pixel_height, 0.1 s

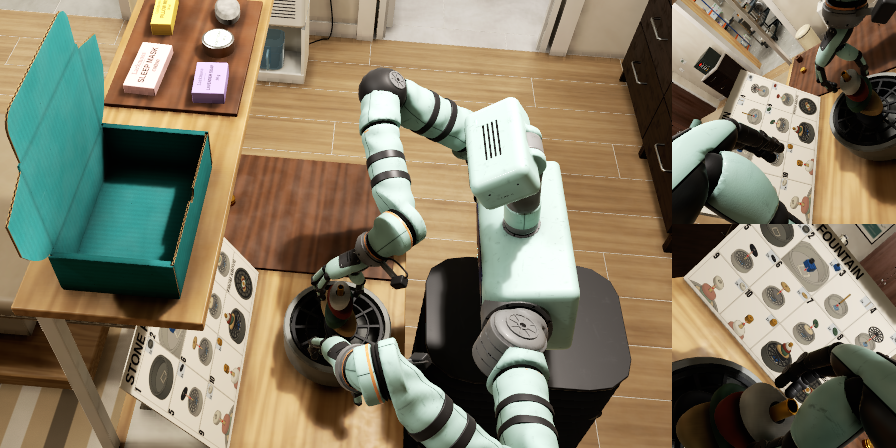R 57 1168 780, 1 100 -2, -100 1 -1, 51, tips 12 8 104, 20 71 105, 5 71 105. L 47 1033 540, 0 100 0, 59 0 -81, 81, tips 13 10 103, 18 -89 104, 3 -90 105. Base. Camera 1345, 3 78 63, 100 -4 0

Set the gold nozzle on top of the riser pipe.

R338282203500500500501t500500500i500501500m500500500 L337374311 B500500500
